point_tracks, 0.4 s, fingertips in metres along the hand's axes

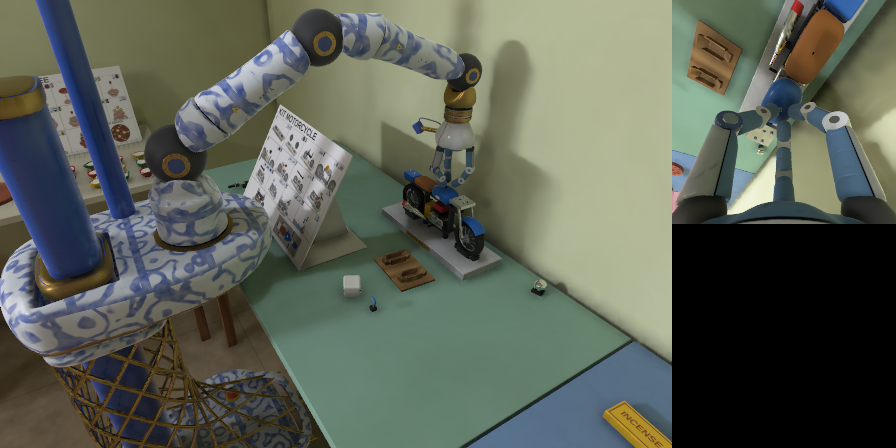R 270 -105 1070, 2 84 54, 88 -26 39, 13, tips 0 -16 147, 12 7 146, -13 7 146. Base. Camera 674, -3 -84 -54
0: (454.5, 131.0, 1.005)
1: (442.5, 180.5, 1.063)
2: (453.5, 177.4, 1.076)
3 thumb: (0.000, -0.016, 0.147)
4 index: (0.012, 0.007, 0.146)
5 middle: (-0.013, 0.007, 0.146)
base: (0.000, 0.000, 0.000)

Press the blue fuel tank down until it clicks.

0: (453.1, 131.4, 1.003)
1: (441.0, 181.0, 1.061)
2: (452.3, 177.8, 1.074)
3 thumb: (0.000, -0.015, 0.147)
4 index: (0.013, 0.008, 0.146)
